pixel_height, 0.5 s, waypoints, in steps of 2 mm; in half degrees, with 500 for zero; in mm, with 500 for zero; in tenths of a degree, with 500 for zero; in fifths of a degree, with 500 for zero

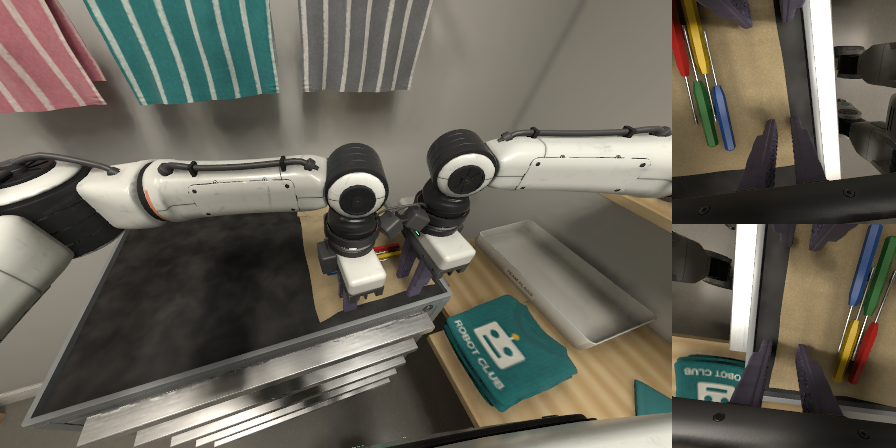R 143 393 232, 1 100 0, -28 0 96, 30. L 21 393 197, 1 100 0, 28 -1 -96, 17. Base. Head -8 45. Camera 1374, 0 71 71, 100 0 0

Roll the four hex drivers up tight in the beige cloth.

R404272494500500500505 L344288494500500500518 B500500500 E500499
